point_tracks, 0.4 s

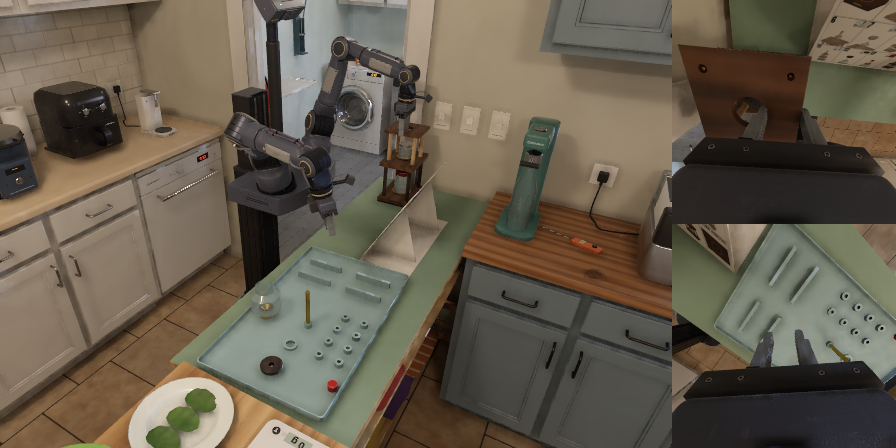R -17 13 1379, 18 82 55, 27 50 -82, 31. L 276 -380 1884, -2 86 52, -47 45 -76, 45. Base. Camera 1817, 2 -86 -51
0: (321.4, 193.2, 1.313)
1: (327.0, 223.2, 1.400)
2: (331.4, 231.8, 1.358)
10: (405.5, 100.6, 1.822)
11: (399.8, 132.2, 1.859)
12: (405.5, 127.5, 1.909)
base: (0.000, 0.000, 0.000)

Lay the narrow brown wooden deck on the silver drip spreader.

0: (321.4, 193.2, 1.313)
1: (327.0, 223.2, 1.400)
2: (331.4, 231.7, 1.358)
10: (405.5, 101.0, 1.822)
11: (399.0, 133.3, 1.853)
12: (406.3, 127.2, 1.916)
